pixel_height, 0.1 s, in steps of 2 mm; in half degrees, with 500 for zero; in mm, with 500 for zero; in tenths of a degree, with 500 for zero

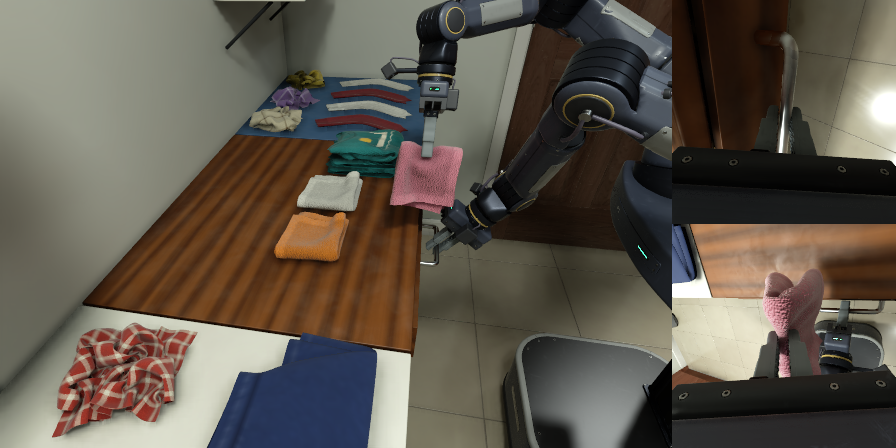R 165 363 703, -9 90 -42, 19 43 88, 10. L 215 629 729, -62 78 13, 76 63 -16, 12. Base. Camera 1349, -2 61 80, 100 3 0

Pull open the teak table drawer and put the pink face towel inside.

R426150493500500500495 L440247360499500498489 B500500500
